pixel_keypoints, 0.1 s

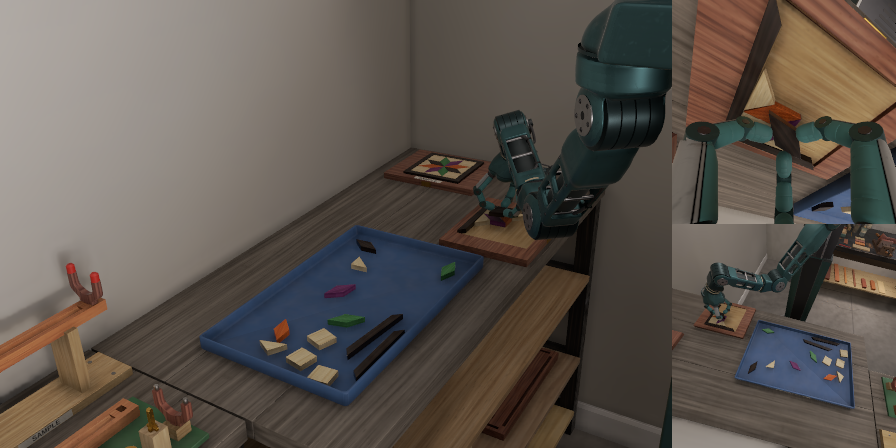R 387 -29 1745, -12 87 48, -56 34 -76, 30, tips 0 -23 136, 21 12 136, -20 11 136. Base. Camera 791, -5 -90 -43

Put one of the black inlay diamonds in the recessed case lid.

R680413501678477498672487500t500501500i499498499m500499500 B500500500
